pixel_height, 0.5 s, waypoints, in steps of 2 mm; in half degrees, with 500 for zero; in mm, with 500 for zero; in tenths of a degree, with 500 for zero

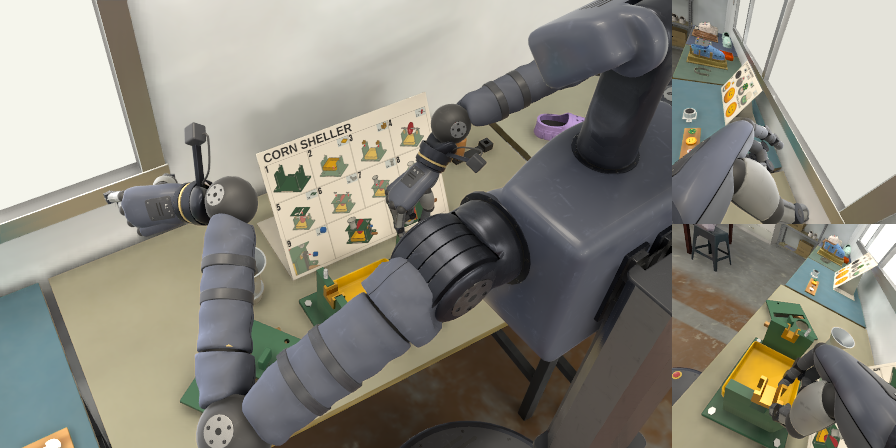R 157 1086 908, 13 97 -21, -87 1 -49, 9, tips 15 30 124, 16 63 125, 6 45 63, -10 43 56, -22 42 51. L -305 851 804, -35 53 77, 91 0 41, 51, tips 15 -2 125, 15 -93 125, 6 -44 74, -10 -40 66, -22 -39 60. Base. Camera 2071, 1 76 65, 100 -1 0

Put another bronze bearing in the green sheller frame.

R412234491500501501491t506540479i508461478m500500500r500499500l500500500 L138186610500500500501t501500500i500501500m500500500r500500500l500500500 B500500500
